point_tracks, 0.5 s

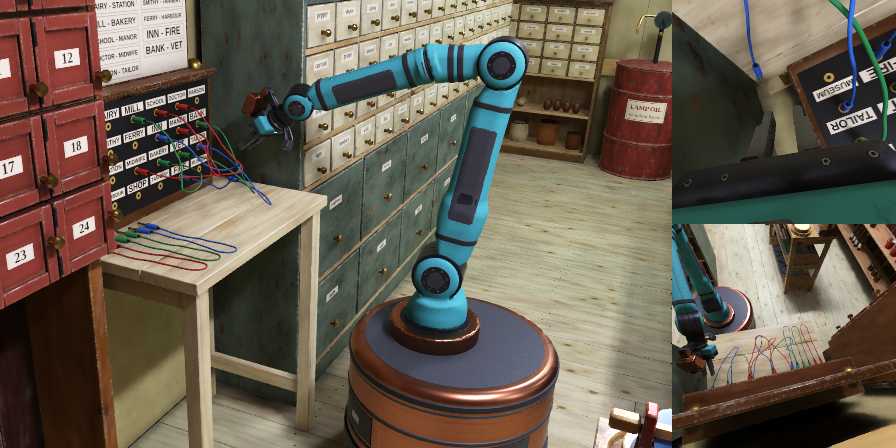R -260 -230 2059, -73 46 50, -50 14 -85, 24. Camera 678, 4 -93 -36
0: (273.7, 121.4, 1.999)
1: (249.8, 143.2, 2.078)
2: (240.7, 143.9, 2.041)

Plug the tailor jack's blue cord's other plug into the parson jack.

0: (269.1, 152.4, 2.034)
1: (251.0, 170.0, 2.129)
2: (240.2, 173.3, 2.094)
